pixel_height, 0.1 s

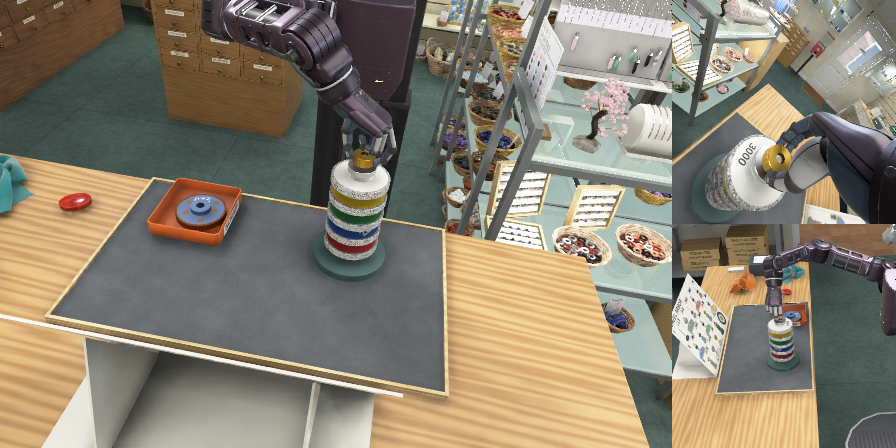R 88 421 651, 0 100 0, 99 0 -17, 30, tips 12 17 104, 20 60 105, 5 60 105, -8 34 55, -18 33 50. Base. Camera 661, 6 66 75, 100 -10 0

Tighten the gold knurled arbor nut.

R363154240500554500484t501515496i499494499m500494498r500500498l501500498 B500500500
